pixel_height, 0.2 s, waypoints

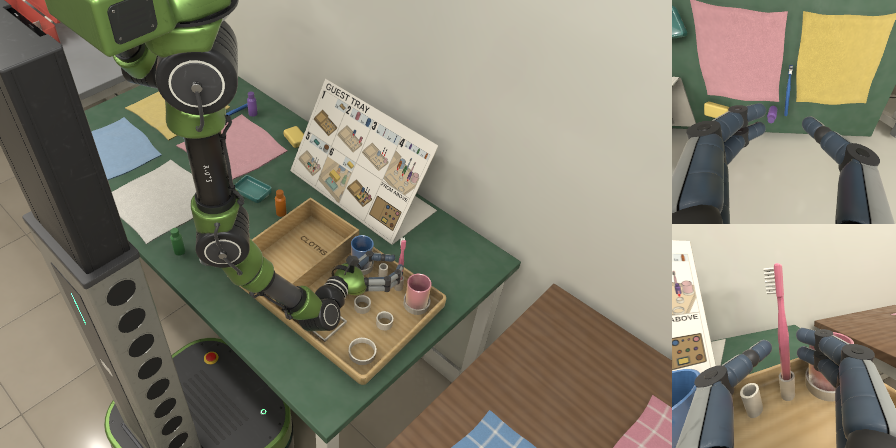R 144 1205 1019, 92 1 39, 39 -3 -92, 27, tips 0 -22 145, 12 22 146, -12 22 146. L -378 1030 1723, 0 100 0, -66 0 75, 40, tips 0 29 146, 12 -28 146, -12 -28 146. Base. Camera 1312, 0 72 69, 100 0 0

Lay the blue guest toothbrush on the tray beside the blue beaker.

R388265119500505499499t500500500i500500500m500500500 L208047282500500500499t500500500i500501500m500501500 B500500500
